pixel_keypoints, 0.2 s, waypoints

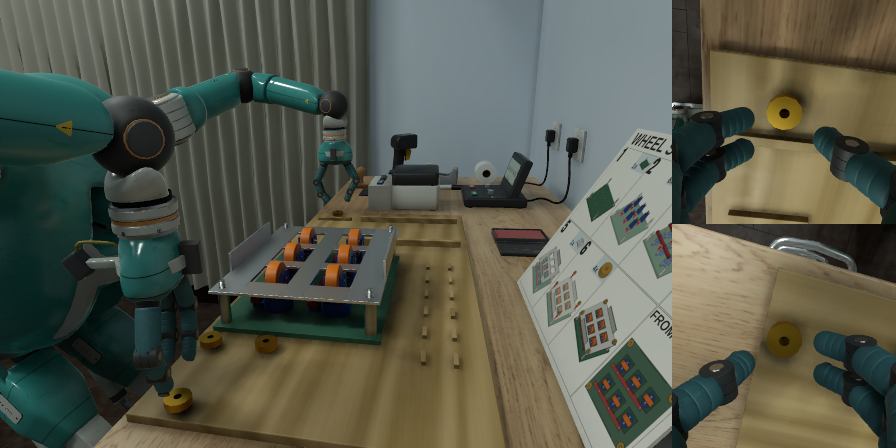R -173 146 457, 4 96 29, -9 -29 95, 38, tips 0 -28 145, 12 27 147, -12 27 146. L 3 -74 1161, 4 96 29, 99 0 -14, 38, tips 0 28 145, 12 -27 146, -12 -27 146. Base. Camera 1083, -4 -96 -29

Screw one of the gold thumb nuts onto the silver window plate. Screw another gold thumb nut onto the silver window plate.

R317547501t500500500i500500500m500500500 L498390502511457502489457502t500500500i500500500m500500500 B500500500
